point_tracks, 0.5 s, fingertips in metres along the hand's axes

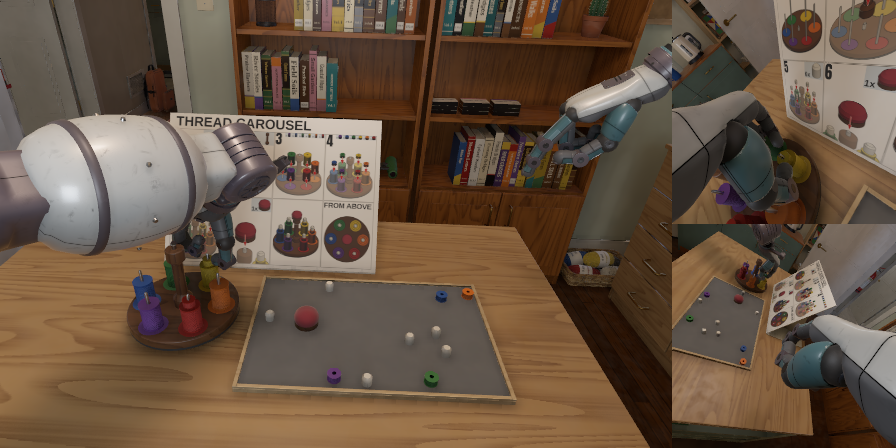R 392 -85 720, -3 86 51, -95 -18 25, 0, tips 44 96 117, 40 136 150, 8 50 80. L -229 66 785, -3 86 51, 87 27 -41, 15, tips 24 -33 133, 26 -83 135, 9 -54 93. Camera 530, 3 -86 -50
0: (602.5, 96.0, 0.659)
1: (584.5, 171.6, 0.718)
2: (571.0, 169.8, 0.723)
3 thumb: (0.044, 0.096, 0.117)
4 index: (0.040, 0.136, 0.150)
5 middle: (0.008, 0.050, 0.080)
10: (196.0, 200.1, 0.724)
11: (212.5, 263.4, 0.778)
12: (197.6, 257.3, 0.793)
13 thumb: (0.024, -0.033, 0.133)
14 index: (0.026, -0.083, 0.135)
15 middle: (0.009, -0.054, 0.093)

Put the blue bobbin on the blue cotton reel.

0: (602.7, 95.9, 0.659)
1: (584.7, 171.5, 0.718)
2: (571.2, 169.7, 0.722)
4 index: (0.040, 0.136, 0.149)
5 middle: (0.008, 0.049, 0.080)
10: (230.2, 186.3, 0.709)
11: (244.0, 252.2, 0.763)
12: (228.6, 245.6, 0.778)
14 index: (0.026, -0.083, 0.136)
15 middle: (0.009, -0.054, 0.092)
